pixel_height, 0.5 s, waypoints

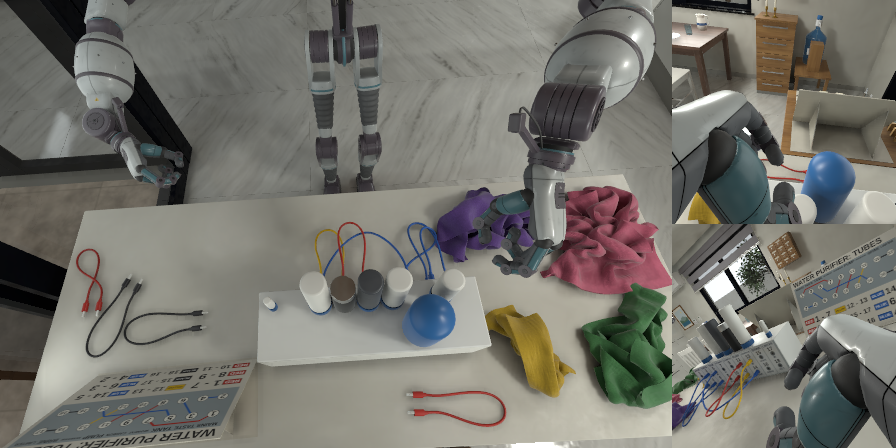R -463 788 546, 90 43 -3, 5 -17 -98, 11, tips 24 36 133, 26 81 135, 8 54 93. L 240 596 223, -54 81 -23, -39 0 92, 11, tips 24 -36 134, 26 -81 135, 9 -55 93. Base. Camera 970, -5 90 43, 100 5 0

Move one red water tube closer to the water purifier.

R181170182t500500500i500501500m500500500 L560275332499541499501t500500500i500500500m500500501 B500500500
